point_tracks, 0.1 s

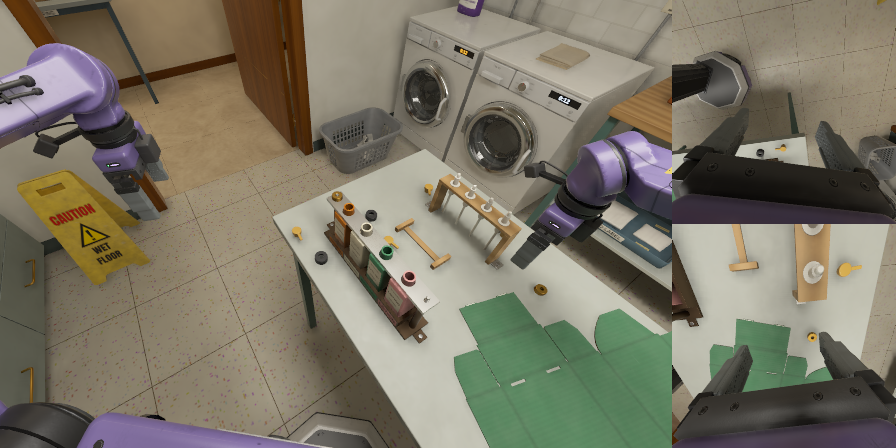R 395 46 580, 0 62 78, 80 -47 38, 94. L -342 -58 550, 0 63 78, -21 -76 61, 94. Base. Camera 650, 0 -63 -78
0: (573.0, 205.5, 0.486)
1: (518.1, 261.0, 0.558)
2: (549.3, 232.2, 0.601)
10: (115.6, 137.9, 0.456)
11: (158.1, 172.5, 0.584)
12: (147.5, 214.9, 0.515)
base: (0.000, 0.000, 0.000)

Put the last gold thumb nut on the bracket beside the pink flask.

0: (589.6, 226.1, 0.518)
1: (551.4, 284.0, 0.580)
2: (550.3, 240.7, 0.645)
10: (115.5, 138.0, 0.456)
11: (158.0, 172.6, 0.584)
12: (147.3, 215.0, 0.515)
